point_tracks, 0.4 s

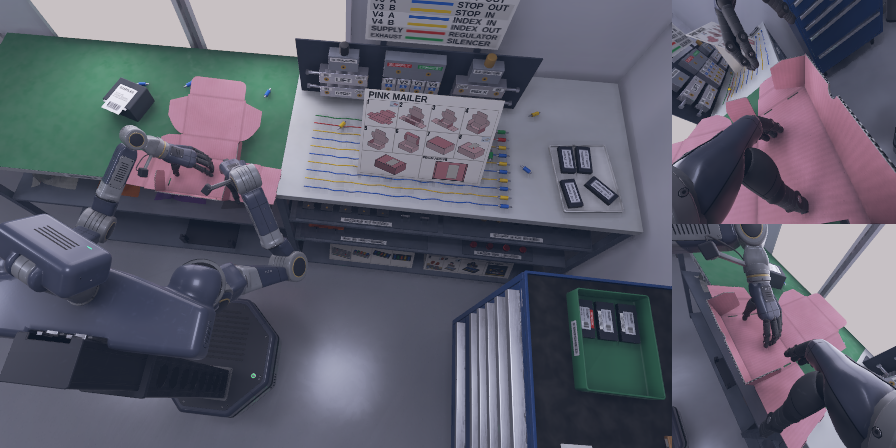R -333 -122 1328, -15 42 89, -44 -84 32, 96, tips 15 -12 123, 22 106 124, 4 107 125, -12 107 121, -28 105 102. L -494 -175 1459, 4 36 93, -100 2 4, 96, tips 15 13 122, 21 -106 124, 4 -107 125, -13 -107 121, -28 -105 102. Base. Camera 2140, -1 -38 -92
0: (227.0, 163.6, 1.221)
1: (236.5, 199.4, 1.310)
2: (223.4, 169.6, 1.347)
3: (0.015, -0.012, 0.123)
4: (0.022, 0.106, 0.124)
5: (0.004, 0.107, 0.125)
6: (-0.012, 0.107, 0.121)
7: (-0.028, 0.105, 0.102)
10: (179.5, 154.7, 1.347)
11: (176.4, 172.9, 1.461)
12: (209.4, 172.1, 1.457)
13: (0.015, 0.013, 0.122)
14: (0.021, -0.106, 0.124)
15: (0.004, -0.107, 0.125)
16: (-0.013, -0.107, 0.121)
17: (-0.028, -0.105, 0.102)
base: (0.000, 0.000, 0.000)

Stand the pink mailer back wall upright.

0: (250.2, 158.3, 1.249)
1: (246.0, 195.1, 1.327)
2: (235.9, 164.2, 1.363)
3: (0.016, -0.012, 0.123)
4: (0.021, 0.106, 0.124)
6: (-0.013, 0.107, 0.122)
7: (-0.028, 0.104, 0.102)
10: (182.2, 157.4, 1.364)
11: (178.5, 175.6, 1.475)
12: (209.5, 175.3, 1.475)
13: (0.015, 0.008, 0.123)
14: (0.022, -0.107, 0.124)
15: (0.004, -0.099, 0.128)
